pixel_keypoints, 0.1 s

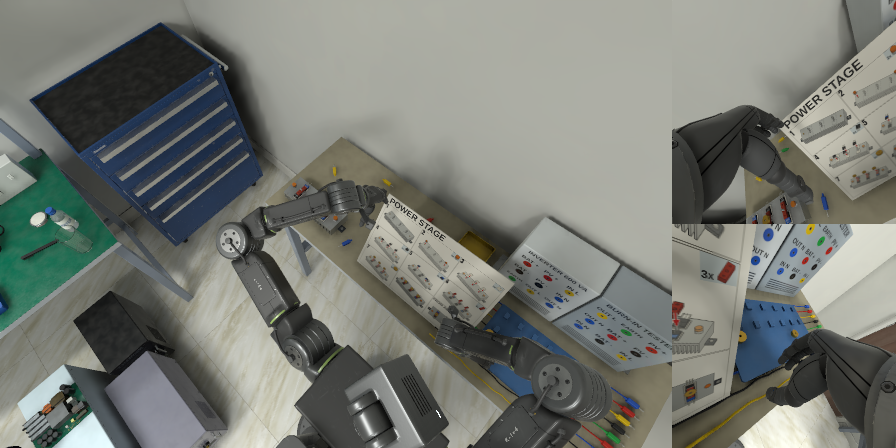R 391 359 1046, 7 47 88, 97 16 -16, 34, tips 12 16 105, 18 63 105, 4 63 105, -11 63 102, -23 65 92. L 105 -34 1031, 7 47 88, -68 66 -30, 81, tips 13 10 103, 18 -89 104, 3 -90 105, -11 -90 102, -24 -88 86. Base. Camera 1211, -7 -47 -88

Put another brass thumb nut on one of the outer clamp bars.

R661683499636695496659693502t500499500i500500500m499501500r500500500l501500500 L537445499 B500500500
